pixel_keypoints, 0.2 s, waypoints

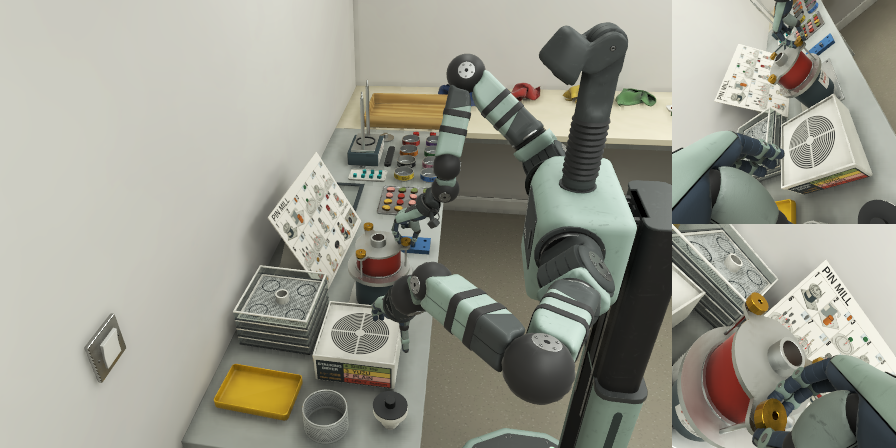R 192 44 1559, 6 82 56, -90 -20 38, 18, tips 13 23 104, 20 55 105, 5 53 105, -8 34 48. L 121 217 1159, 5 83 55, 31 51 -80, 81, tips 13 11 103, 18 -89 104, 3 -90 105, -11 -90 102. Base. Camera 1118, -5 -83 -55

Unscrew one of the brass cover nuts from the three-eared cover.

R569468500573524503564523496t502519493i498489496m500492497r500500500 L558589500568683500549634500t500499500i500500500m500500500r500500500 B500500500
